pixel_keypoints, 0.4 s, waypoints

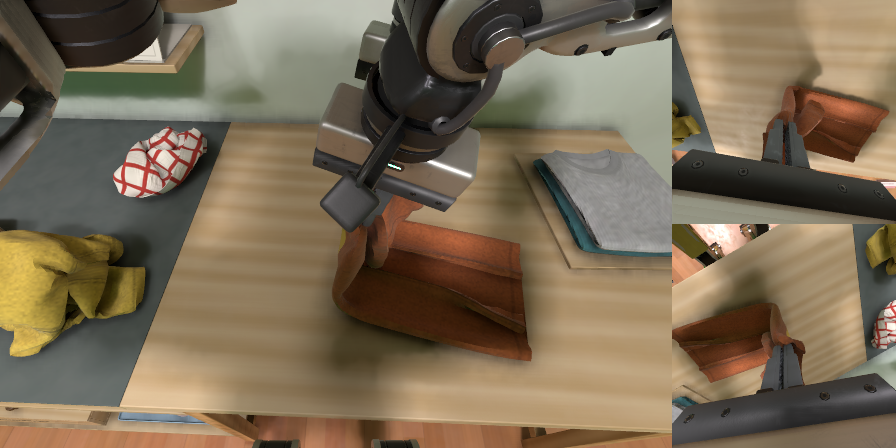R 28 -13 333, -16 45 88, -94 -33 -1, 2. L 67 -115 431, -16 65 74, 95 30 -5, 6. Base. Head 0 52. Camera 1262, 0 -62 -79

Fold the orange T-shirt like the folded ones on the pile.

R540352505520483503494471500 L553221508536369506520363504 B500500463 E500500
